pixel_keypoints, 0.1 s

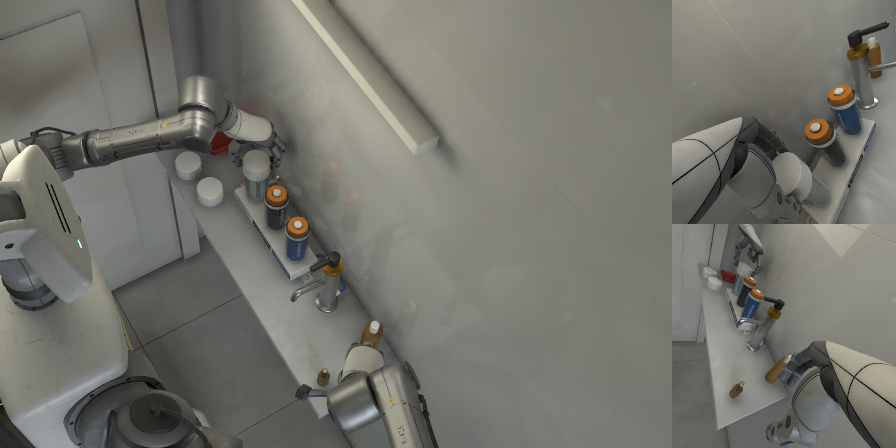R 29 291 1478, -9 50 86, 30 -81 50, 60, tips 12 13 134, 26 88 135, 7 89 135, -11 43 71. L -173 -133 1723, -8 50 86, -99 5 -12, 56, tips 13 -14 134, 25 -87 136, 4 -85 135, -11 -45 61. Base. Camera 1600, 8 -50 -86

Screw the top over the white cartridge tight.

R522698500508763499521701501t500500500m500500500r500500500 L418351494398401494439399495t499508500i500493500m502491500r500501505 B500500500
